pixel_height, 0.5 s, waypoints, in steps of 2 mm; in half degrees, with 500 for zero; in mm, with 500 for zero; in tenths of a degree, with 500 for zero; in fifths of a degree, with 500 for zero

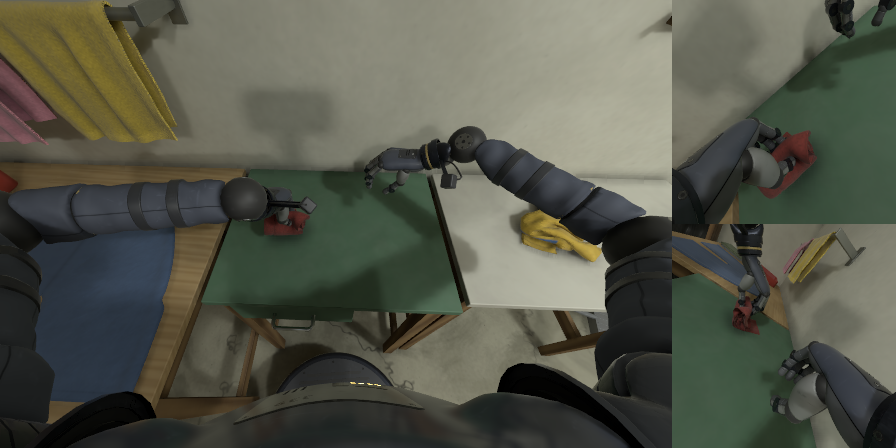R 114 452 452, -29 95 9, -91 -31 27, 31, tips 15 24 124, 21 70 125, 4 70 125, -12 70 122, -28 72 110. L -128 486 363, 0 100 -1, -9 -1 -100, 5, tips 21 -44 121, 25 -64 126, 4 -62 126, -13 -56 122, -28 -57 109. Base. Head -3 54. Camera 1343, 0 81 59, 100 0 0

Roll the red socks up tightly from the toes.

R377186446500500500501t500500500i500500500m500500500r500500500l500500500 L287207430456489501495t500466478i494529487m501514494r500501500 B500500500 E501499
